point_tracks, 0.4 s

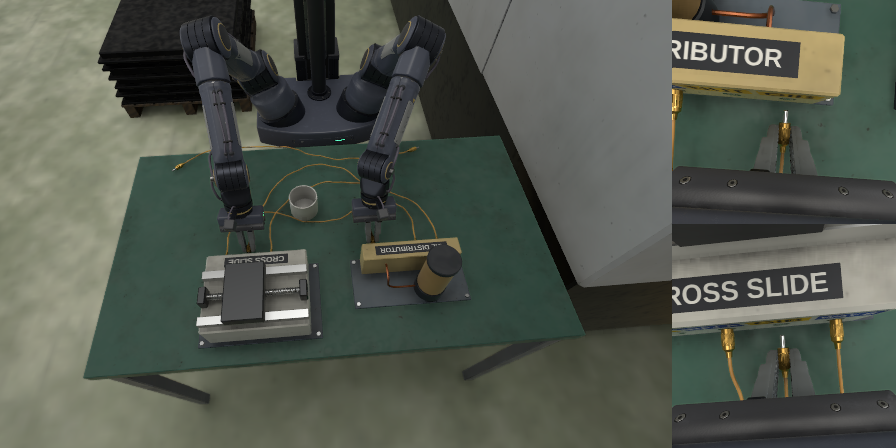R -238 62 987, 3 78 62, -100 7 -4, 12. L 101 37 1007, 3 78 63, -100 7 -4, 12. Base. Camera 1785, 0 -52 -86
0: (239.2, 210.3, 0.912)
1: (253.5, 245.2, 0.988)
2: (241.7, 246.0, 0.987)
10: (372.9, 200.9, 0.931)
11: (365.7, 236.6, 1.006)
12: (377.1, 235.7, 1.007)
base: (0.000, 0.000, 0.000)

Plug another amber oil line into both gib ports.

0: (239.0, 212.7, 0.909)
1: (251.1, 247.7, 0.985)
2: (243.7, 248.2, 0.984)
10: (373.4, 202.8, 0.926)
11: (368.0, 238.3, 1.001)
12: (375.2, 237.8, 1.002)
